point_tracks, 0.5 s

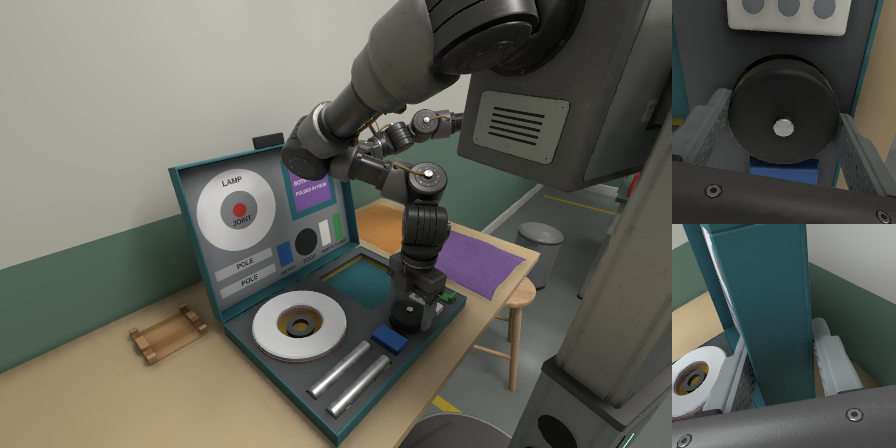R -3 -162 919, -88 41 -25, -39 -32 86, 40. L 156 185 710, -2 88 47, 60 39 -70, 76. Base. Camera 546, 2 -88 -47
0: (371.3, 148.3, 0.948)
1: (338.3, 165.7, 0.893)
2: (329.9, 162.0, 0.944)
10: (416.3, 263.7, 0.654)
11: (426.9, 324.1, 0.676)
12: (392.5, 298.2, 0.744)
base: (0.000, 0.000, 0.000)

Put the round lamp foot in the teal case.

0: (371.5, 148.2, 0.947)
1: (338.5, 165.6, 0.892)
2: (330.1, 162.0, 0.944)
10: (415.8, 265.9, 0.658)
11: (424.8, 324.7, 0.683)
12: (393.4, 300.8, 0.745)
base: (0.000, 0.000, 0.001)
